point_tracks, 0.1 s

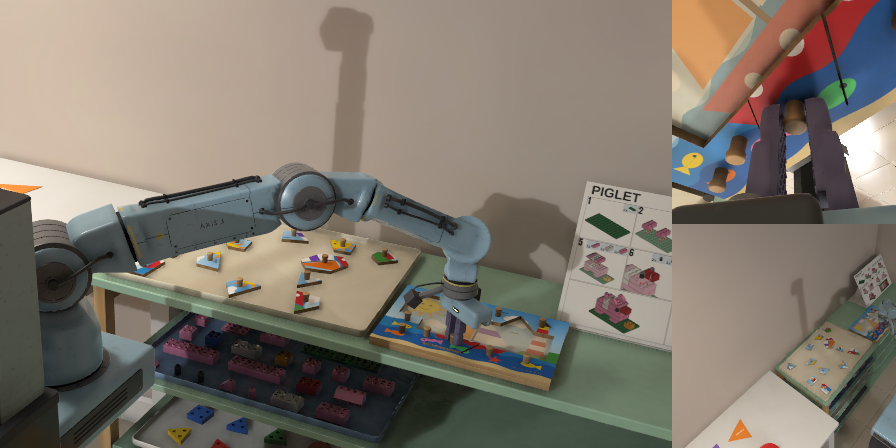R 218 206 1647, -8 91 40, 51 38 -77, 13. Base. Camera 859, 7 -92 -39
0: (459.5, 276.1, 1.599)
1: (445.6, 328.8, 1.660)
2: (456.5, 337.2, 1.634)
base: (0.000, 0.000, 0.000)

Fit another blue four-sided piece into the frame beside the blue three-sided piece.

0: (458.8, 277.5, 1.598)
1: (445.5, 330.5, 1.657)
2: (455.4, 338.2, 1.634)
